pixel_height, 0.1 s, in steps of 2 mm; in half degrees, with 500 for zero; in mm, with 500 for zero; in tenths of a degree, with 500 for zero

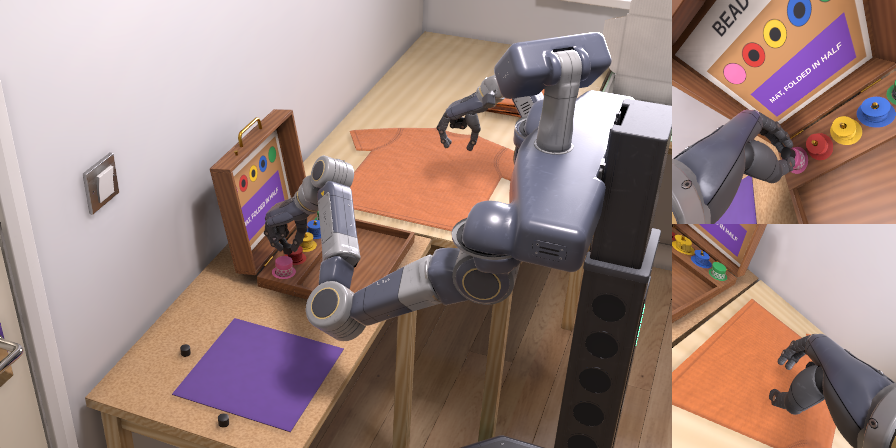R 296 1117 2067, 0 100 0, -92 0 40, 40, tips 15 19 124, 24 74 125, 6 75 125, -10 40 66, -22 39 60. L -108 1174 1716, 1 100 0, 92 -1 -39, 12, tips 15 -33 124, 23 -59 125, 6 -61 126, -10 -43 56, -22 -42 51. Base. Camera 2030, 0 55 84, 100 0 0

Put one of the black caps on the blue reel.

R458143457500500500501t500500500i500500500m500500500r500500500l500499500 L297230428500500500488t499493498i500502499m500506497r500500500l501501500
